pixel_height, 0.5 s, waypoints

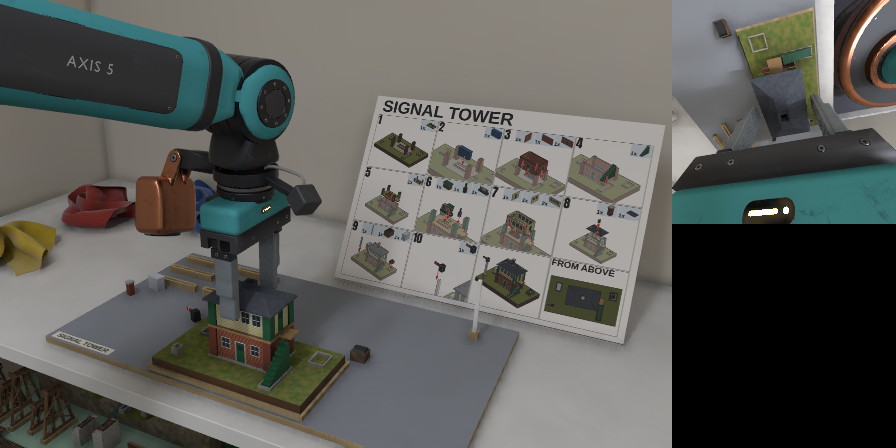R -93 345 666, 0 100 0, -43 0 -90, 71. Camera 450, 1 36 93, 100 -2 0

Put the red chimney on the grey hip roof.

R247277123501501500492
